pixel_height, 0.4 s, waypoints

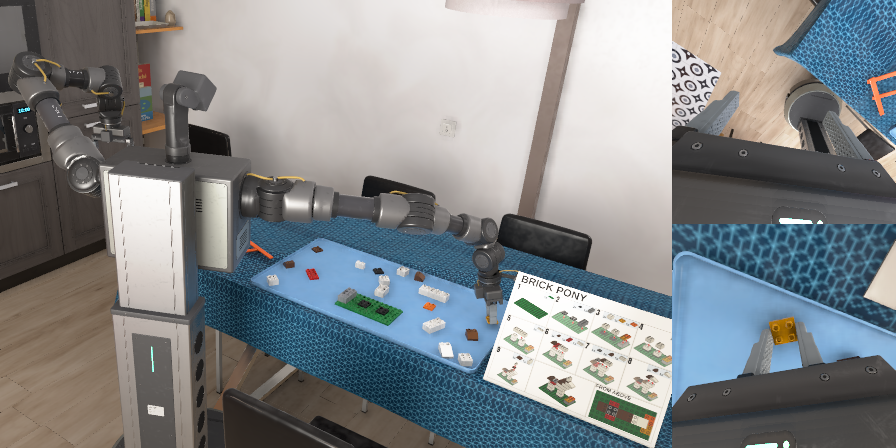R 541 994 1592, 21 98 0, 1 0 -100, 31. L -709 714 1997, 0 100 0, 99 0 -14, 110. Base. Camera 1025, 3 41 91, 100 -7 0

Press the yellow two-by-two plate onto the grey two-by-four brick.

R473309045500500501488 L113159311 B500500500
